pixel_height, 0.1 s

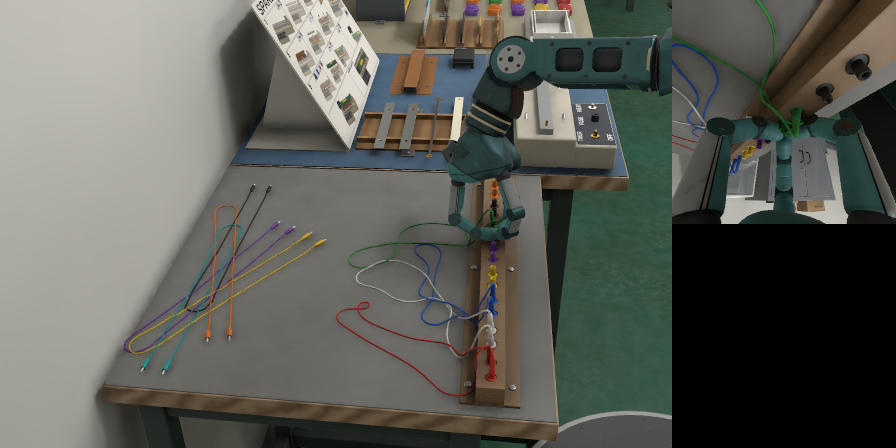R 192 648 947, 18 91 -38, 98 -21 -4, 2, tips 0 -9 135, 9 5 135, -7 4 136. Base. Camera 677, -3 54 84, 100 6 0

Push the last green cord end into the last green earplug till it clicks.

R494238027501500500498t500505498i492495496m506496495
